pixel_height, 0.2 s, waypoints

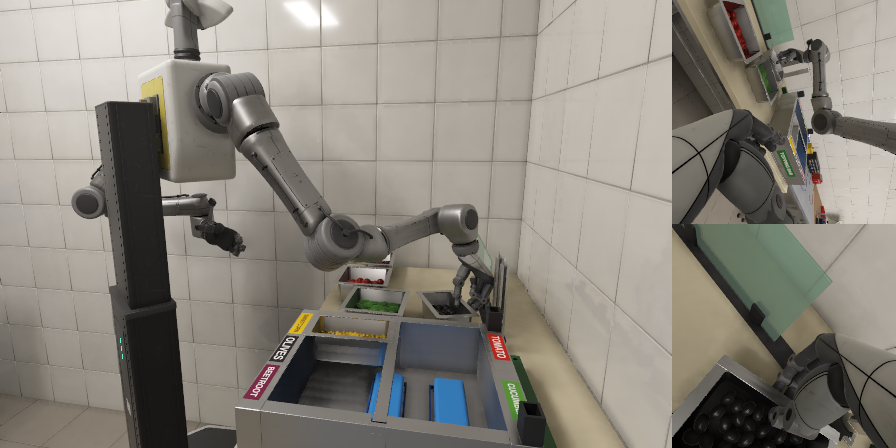R 329 436 1034, -35 94 -4, 93 35 9, 14, tips 16 36 134, 26 67 135, 7 65 135, -11 44 71. L -333 275 1166, 3 -24 -97, -90 -43 8, 104, tips 9 10 133, 25 -112 135, 6 -113 135, -11 -113 131. Base. Camera 490, 0 21 98, 100 1 0

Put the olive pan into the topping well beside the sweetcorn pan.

R462303054500500500492t501504500i500495500m500495500r500500500 L219234214t500500500i500500500m500500500 B500500500
